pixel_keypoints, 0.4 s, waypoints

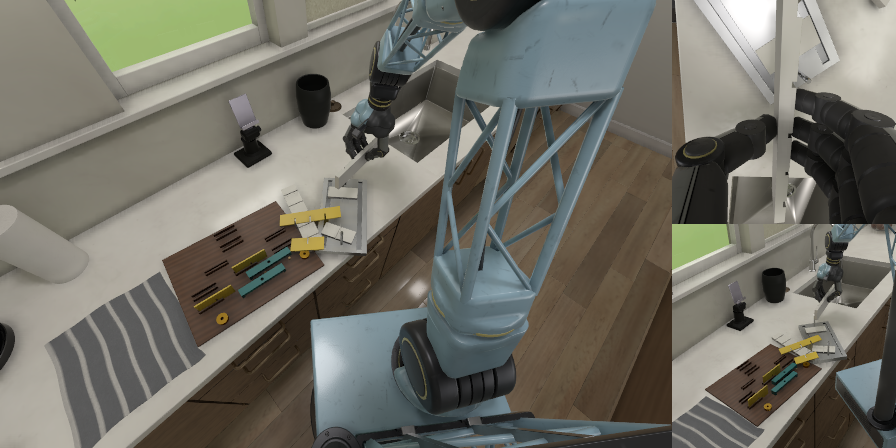R 88 -223 855, -12 47 88, -78 -59 21, 8, tips 0 -17 175, 30 14 177, 0 14 177, -30 14 178. Camera 1678, 0 -56 -83

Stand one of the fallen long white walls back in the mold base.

R537387460530434463524431456t500527486i500485494m500486494r500485494
